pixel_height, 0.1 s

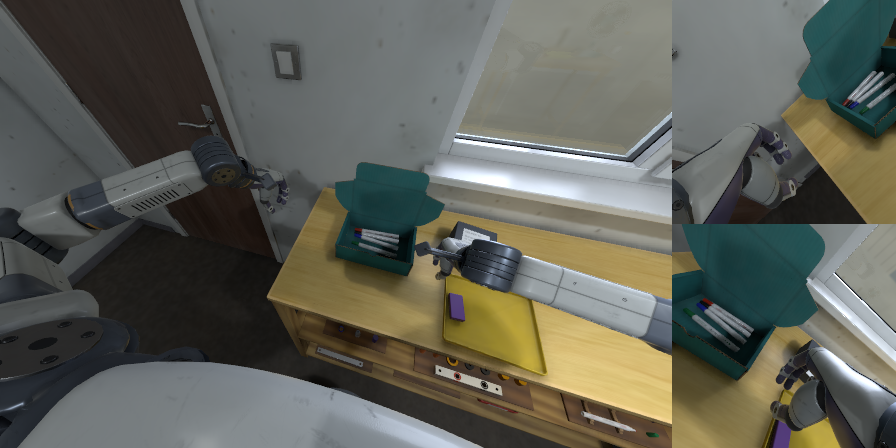R 269 515 295, -1 100 0, 31 0 95, 23, tips 15 27 124, 24 66 125, 6 65 125, -10 40 66, -21 39 59. L -167 439 455, 0 100 0, -45 0 -89, 26, tips 15 -26 124, 23 -67 125, 6 -68 125, -10 -40 66, -22 -39 59. Base. Camera 629, 0 75 66, 100 0 0

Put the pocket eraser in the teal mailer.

R461282113499500500499t500500500i500500500m500500500r500500500l501500500 L276204190500500500499t500499500i500501500m500500500r500500500l500500500
